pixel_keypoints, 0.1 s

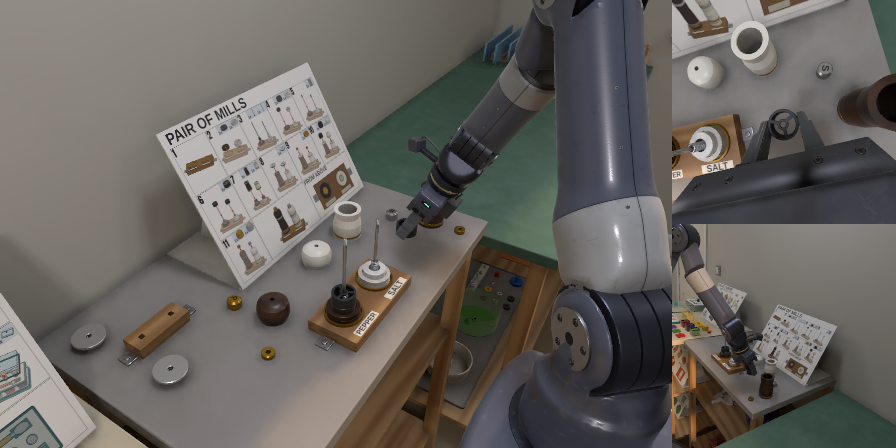R 138 3 1018, -40 60 70, 50 -49 71, 39. Base. Camera 648, 1 -82 -58

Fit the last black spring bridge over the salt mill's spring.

R605420458566492469570484443 B500500500
